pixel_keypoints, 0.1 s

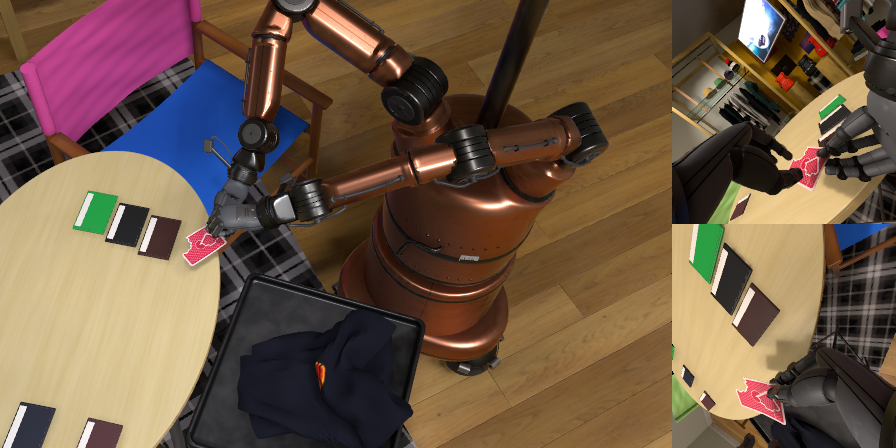R -261 9 1632, -36 78 -51, -20 47 86, 0, tips 13 33 106, 18 43 106, 3 41 107, -10 38 102. L -233 14 1576, -50 47 73, 86 17 48, 6, tips 12 -26 104, 13 -53 106, 6 -36 62, -8 -34 56. Camera 2262, 8 -54 -84

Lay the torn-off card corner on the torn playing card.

R395442499370503499369510499t500510497i499494498m501496498r500501500 L414458487395506489381501487t500500500i500500500m500501499r500500500
